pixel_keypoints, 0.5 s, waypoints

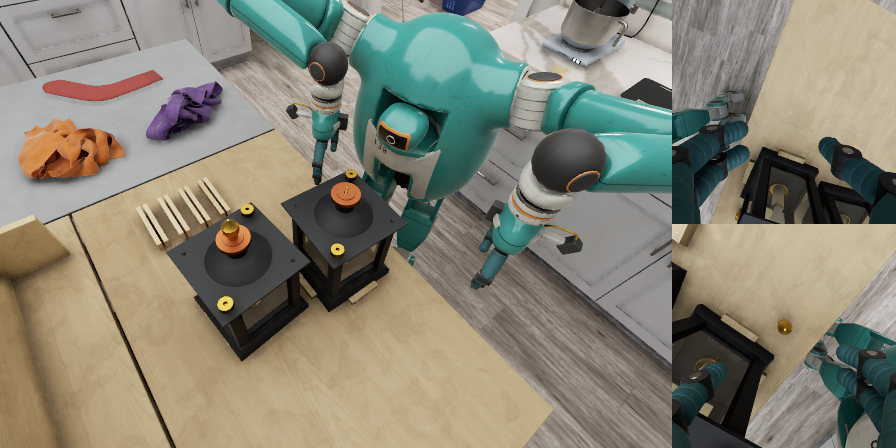R -28 -147 829, -6 59 80, 21 -78 59, 94, tips 0 -58 146, 12 52 147, -12 54 147. L 249 68 597, -7 60 80, -53 66 -53, 59, tips 0 38 145, 12 -38 147, -12 -37 147. Base. Camera 770, 7 -59 -80

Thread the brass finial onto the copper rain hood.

R487394603482464606489430577t500515500i500481500m500479500 L681494500638587498654533502t500501500i500499500m500500500
